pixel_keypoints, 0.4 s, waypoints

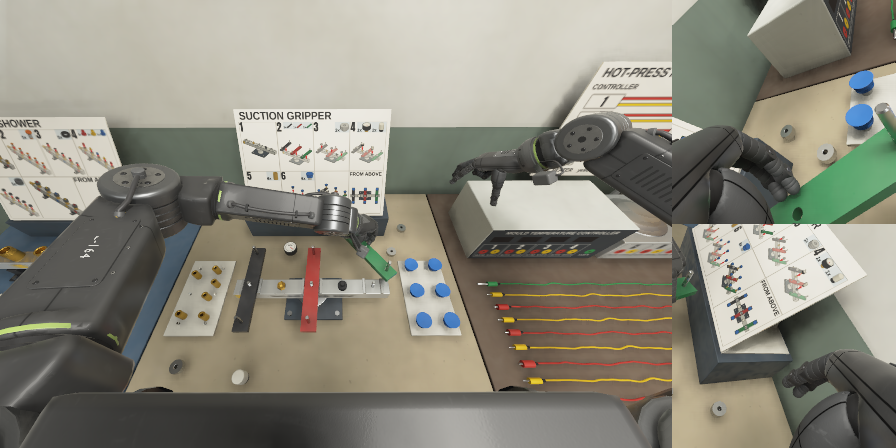R 322 -80 525, 0 61 79, -64 -61 47, 81, tips 13 -11 103, 20 89 104, 5 90 105, -9 34 56, -18 33 50. L 73 52 595, 0 63 77, -73 53 -43, 22, tips 10 -22 103, 20 -54 105, 6 -58 105, -8 -36 47, -18 -35 43. Base. Head 0 52. Camera 649, 0 -61 -79

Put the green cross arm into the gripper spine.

R666380500656466500616432500t500500500r500500500l500500501 L539509434527555455538551432t505476490i498511497m499512495r500501500l501501501 B500500500 E501499
